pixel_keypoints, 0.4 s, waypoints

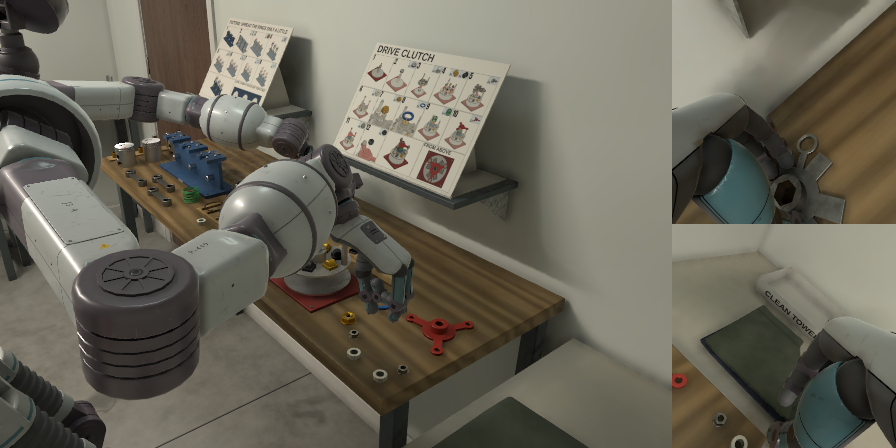R 80 144 982, 1 91 42, 79 25 -56, 9, tips 21 38 153, 23 79 155, 9 54 92. L -11 -48 1695, 0 90 43, -92 17 -36, 47, tips 21 -24 153, 34 -92 155, 9 -92 154. Base. Camera 702, 0 -91 -42

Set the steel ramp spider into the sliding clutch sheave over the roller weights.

R547531500539621499551627501t500500500i500499500m500500500 L495417500487476501504472499t500498500i500509500m501508500 B500500500
